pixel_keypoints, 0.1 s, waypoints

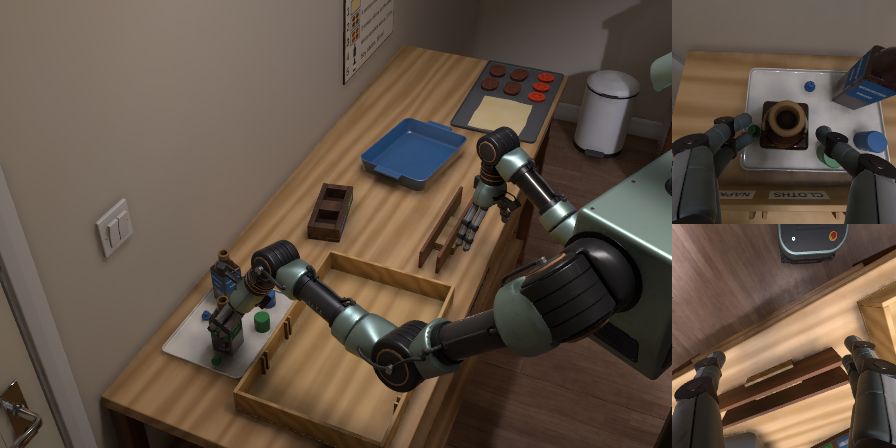R 350 14 1747, 0 78 63, -77 40 -50, 126, tips 0 -75 146, 12 74 147, -12 74 147. L -225 194 1554, -48 52 71, 43 -56 71, 70, tips 0 44 146, 12 -43 147, -12 -43 147. Base. Camera 1229, 0 -78 -63

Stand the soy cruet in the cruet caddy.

R653446500667489500625527500 L412604509401621510377664508t500500500i500500500m500500500 B500500500
